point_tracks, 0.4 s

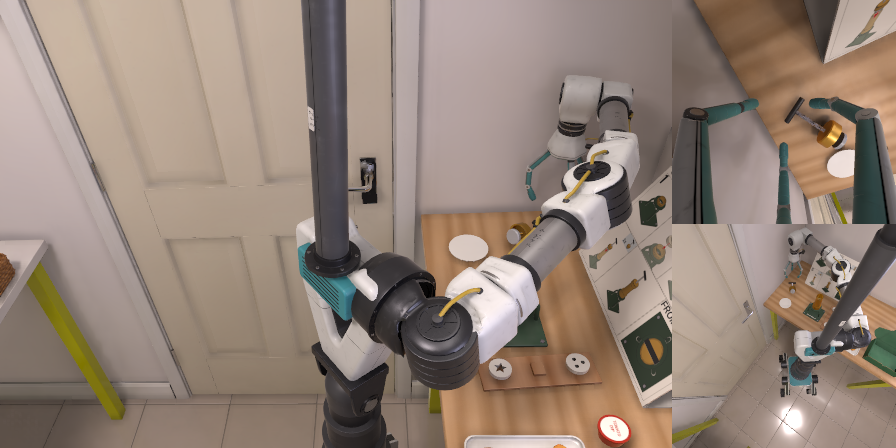R 543 -57 1399, 7 76 64, -83 40 -38, 88, tips 0 -50 199, 43 25 199, -44 25 199. Base. Camera 985, -7 -76 -65
0: (562.9, 159.9, 1.322)
1: (568.3, 192.0, 1.420)
2: (538.6, 208.6, 1.379)
3: (0.000, -0.050, 0.199)
4: (0.043, 0.025, 0.199)
5: (-0.044, 0.025, 0.199)
base: (0.000, 0.000, 0.000)

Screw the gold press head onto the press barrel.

0: (562.2, 163.8, 1.327)
1: (568.2, 195.0, 1.425)
2: (538.1, 212.0, 1.385)
4: (0.044, 0.025, 0.199)
